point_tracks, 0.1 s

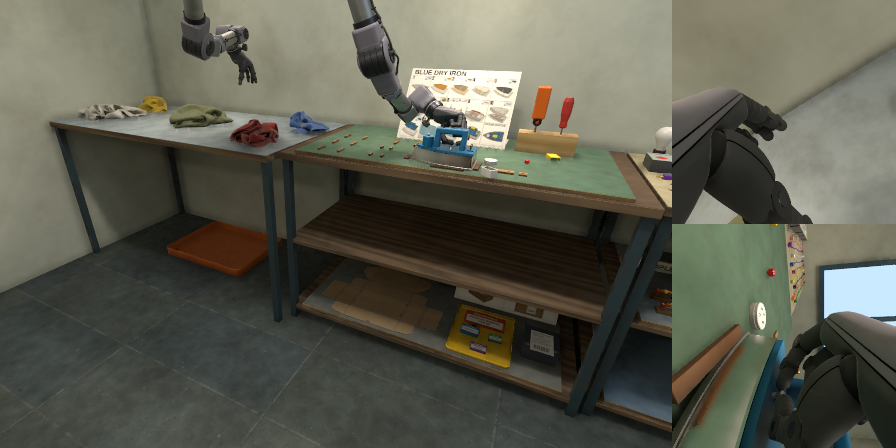R 391 -260 1222, -7 92 -39, 96 -4 -26, 0, tips 15 35 108, 22 55 110, 5 43 68, -12 41 61, -27 39 55. L -420 -673 1763, -1 90 43, -35 40 -85, 96, tips 15 12 123, 26 -105 124, 5 -106 125, -16 -106 122, -40 -102 103. Base. Camera 1141, 1 -90 -43
0: (452.6, 114.2, 1.268)
1: (451.2, 144.0, 1.224)
2: (457.6, 143.5, 1.219)
3: (0.015, 0.035, 0.108)
4: (0.022, 0.055, 0.110)
5: (0.005, 0.043, 0.068)
6: (-0.012, 0.041, 0.061)
7: (-0.027, 0.039, 0.055)
10: (243.8, 52.7, 1.711)
11: (239.3, 81.6, 1.714)
12: (252.8, 79.6, 1.812)
13: (0.015, 0.012, 0.123)
14: (0.026, -0.105, 0.124)
15: (0.005, -0.106, 0.125)
16: (-0.016, -0.106, 0.122)
17: (-0.040, -0.102, 0.103)
base: (0.000, 0.000, 0.000)

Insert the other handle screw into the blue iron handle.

0: (452.1, 114.5, 1.269)
1: (450.7, 144.3, 1.225)
2: (457.1, 143.7, 1.220)
3: (0.016, 0.038, 0.107)
4: (0.022, 0.051, 0.108)
6: (-0.012, 0.041, 0.060)
10: (243.7, 52.6, 1.711)
11: (239.3, 81.5, 1.714)
12: (252.8, 79.6, 1.812)
